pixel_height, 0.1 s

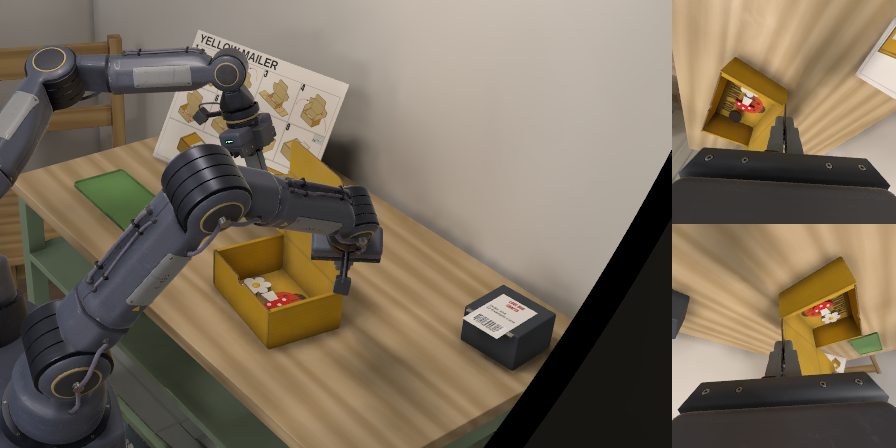R 76 988 1525, 0 79 62, -100 0 -1, 2. L -74 987 1778, 30 94 -16, 48 0 88, 2. Base. Camera 1161, 3 51 86, 100 -7 0

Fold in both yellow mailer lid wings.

R335262171499519500498 L259185173500480500498 B500500500
